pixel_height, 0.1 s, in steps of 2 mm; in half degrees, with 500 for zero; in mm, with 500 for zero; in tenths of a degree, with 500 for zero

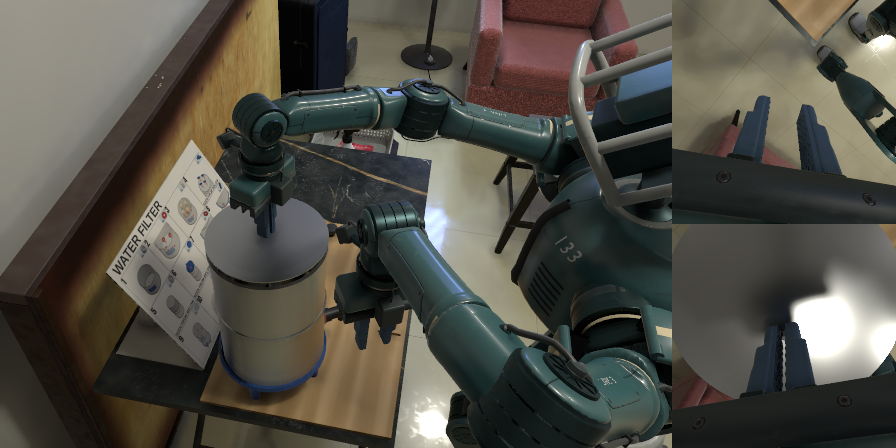R -93 689 720, 0 100 0, 51 0 86, 5. L 76 702 515, -2 100 -2, 95 2 31, 26. Base. Camera 1836, 2 69 73, 100 -3 0

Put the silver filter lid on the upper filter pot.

R265227572500500500495 L372335567 B500500500
